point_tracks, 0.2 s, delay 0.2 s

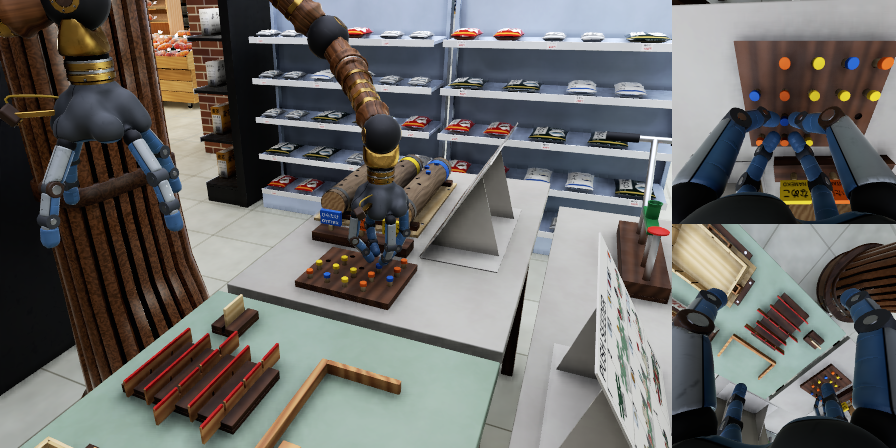R -320 -26 762, 2 91 41, 48 -37 79, 195, tips 0 -110 179, 109 0 179, 0 109 179, -109 0 179. L 100 69 1194, 2 91 41, -95 14 -27, 25, tips 0 22 178, 22 0 178, 0 -22 178, -22 0 178. Base. Camera 621, -2 -91 -41
0: (101.2, 124.7, 0.712)
1: (50.8, 233.5, 0.677)
2: (171.8, 182.8, 0.847)
3: (0.000, -0.110, 0.179)
4: (0.109, 0.000, 0.179)
5: (0.000, 0.109, 0.179)
6: (-0.109, 0.000, 0.179)
10: (379.2, 204.9, 1.145)
11: (369.5, 254.6, 1.188)
12: (387.4, 251.6, 1.200)
13: (0.000, 0.022, 0.178)
14: (0.022, 0.000, 0.178)
15: (0.000, -0.022, 0.178)
16: (-0.022, 0.000, 0.178)
base: (0.000, 0.000, 0.000)

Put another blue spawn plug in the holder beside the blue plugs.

0: (101.3, 124.6, 0.713)
1: (51.0, 233.4, 0.677)
2: (171.9, 182.7, 0.847)
10: (379.0, 213.9, 1.155)
11: (370.8, 262.7, 1.199)
12: (385.6, 260.0, 1.209)
13: (0.000, 0.018, 0.179)
14: (0.018, 0.000, 0.179)
15: (0.000, -0.018, 0.178)
16: (-0.019, 0.000, 0.178)
